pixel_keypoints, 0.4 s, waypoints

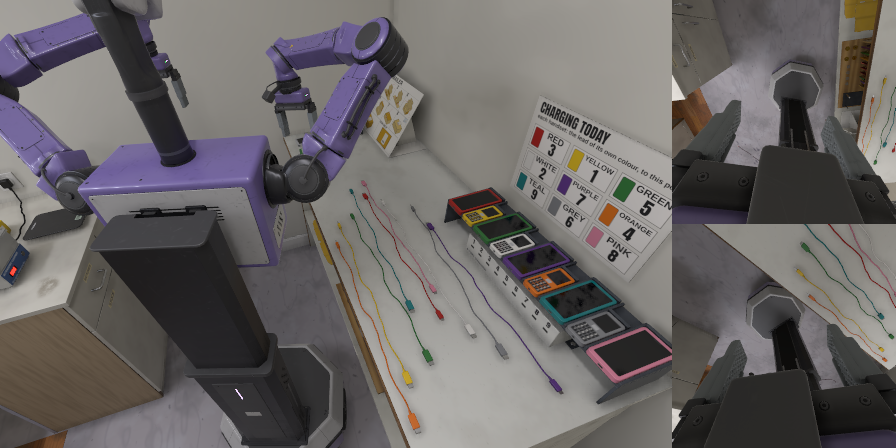R -108 -279 1008, 16 80 58, 90 13 -43, 94. L -477 -339 934, 9 73 67, 100 -5 -7, 94. Base. Camera 828, -9 -73 -67

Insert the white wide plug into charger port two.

R482349566483401567500410527 L311251500 B500500500
